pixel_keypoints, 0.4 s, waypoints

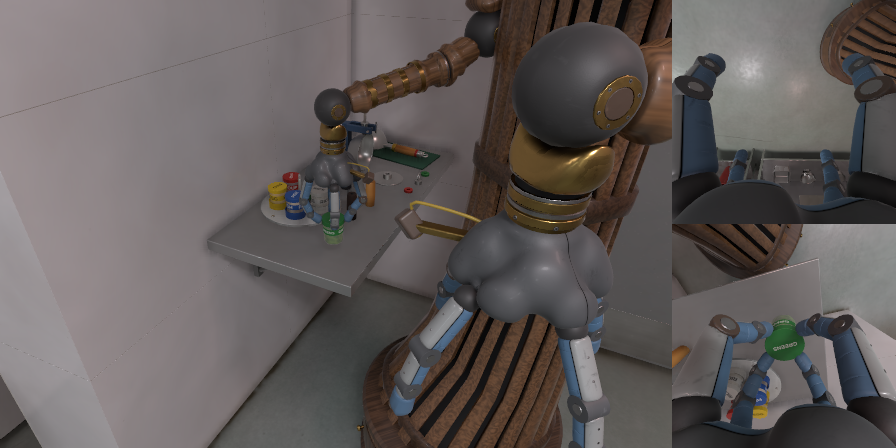R -7 -19 1181, 0 85 53, -100 4 -5, 53, tips 0 -35 178, 37 0 178, 0 37 178, -36 0 177. L 167 145 469, 1 85 53, -33 -50 80, 195, tips 0 110 179, 110 0 179, 0 -110 179, -110 0 179. Base. Camera 733, -1 -85 -53

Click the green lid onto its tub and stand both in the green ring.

R487365589498424590478431576t500515493i480500492m501479492r520499492 L688572501609613501743854501 B500500500
